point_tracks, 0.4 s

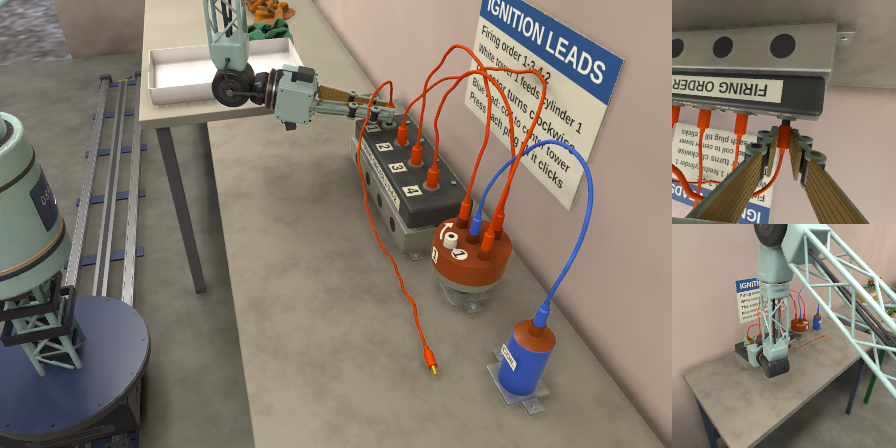R 107 -257 1191, 98 16 13, 1 -64 77, 19. Camera 712, 0 -77 -64
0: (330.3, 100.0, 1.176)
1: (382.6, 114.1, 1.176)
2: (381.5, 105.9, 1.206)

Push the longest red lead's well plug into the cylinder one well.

0: (330.4, 110.1, 1.192)
1: (381.6, 122.4, 1.200)
2: (381.0, 118.1, 1.216)
